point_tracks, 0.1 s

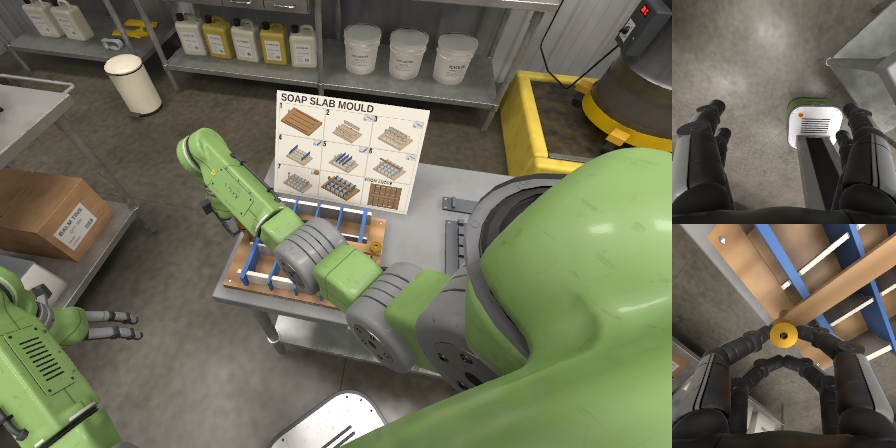R -256 6 824, 0 57 82, 68 60 -41, 23, tips 19 -19 146, 18 20 146, -18 5 141, -18 -7 142. L -468 241 617, 0 57 82, 84 -45 31, 126, tips 18 74 147, 18 -74 147, -18 -74 147, -18 74 147. Base. Head -33 55. Camera 773, 0 -57 -82
0: (222.5, 195.5, 0.725)
1: (231.3, 220.3, 0.833)
2: (240.5, 230.3, 0.815)
3: (0.019, -0.019, 0.146)
4: (0.018, 0.020, 0.146)
5: (-0.018, 0.005, 0.141)
6: (-0.018, -0.007, 0.142)
10: (47.5, 329.3, 0.518)
11: (132.5, 326.9, 0.640)
12: (51.3, 370.0, 0.594)
13: (0.018, 0.074, 0.147)
14: (0.018, -0.074, 0.147)
15: (-0.018, -0.074, 0.147)
16: (-0.018, 0.074, 0.147)
base: (0.000, 0.000, 0.000)
head: (-0.579, 0.964)

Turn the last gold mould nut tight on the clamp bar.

0: (221.2, 193.0, 0.729)
1: (234.2, 218.5, 0.835)
2: (235.2, 227.2, 0.820)
3: (0.019, -0.006, 0.142)
4: (0.018, 0.001, 0.140)
5: (-0.018, 0.002, 0.140)
6: (-0.018, -0.004, 0.141)
10: (47.6, 329.4, 0.518)
11: (132.5, 326.9, 0.640)
12: (51.4, 370.1, 0.594)
